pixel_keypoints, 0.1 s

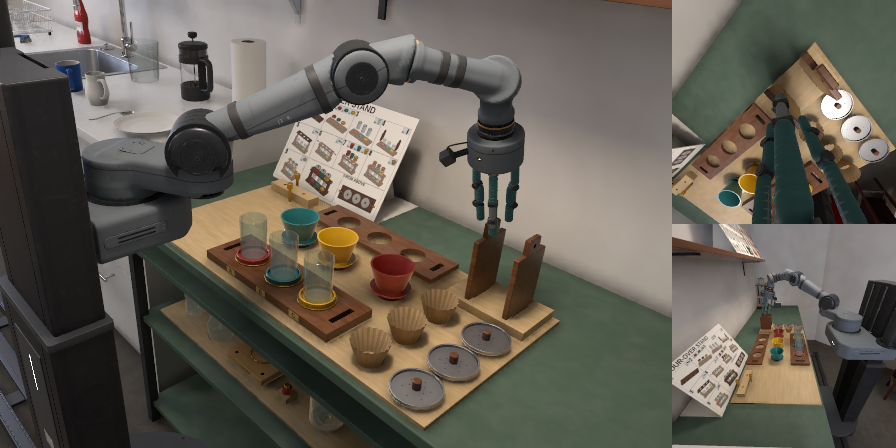R 313 -10 1183, 15 78 61, 69 36 -63, 47. Base. Camera 1500, 5 -89 -46

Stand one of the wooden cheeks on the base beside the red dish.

R655437512642501511667518514 B500500500
